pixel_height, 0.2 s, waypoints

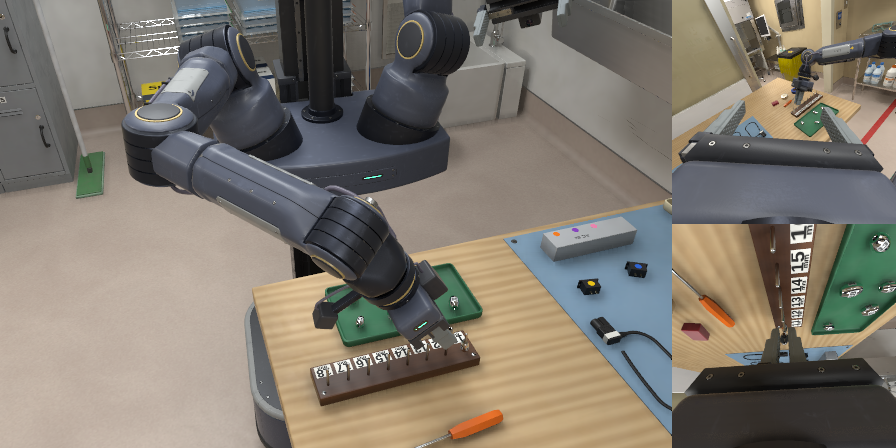R 122 563 521, 53 83 16, -29 0 96, 11. L 264 293 874, -31 20 -93, -87 34 36, 110. Camera 625, -1 60 80, 100 2 0

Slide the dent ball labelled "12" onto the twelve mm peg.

R441334057500500501497 L518026332
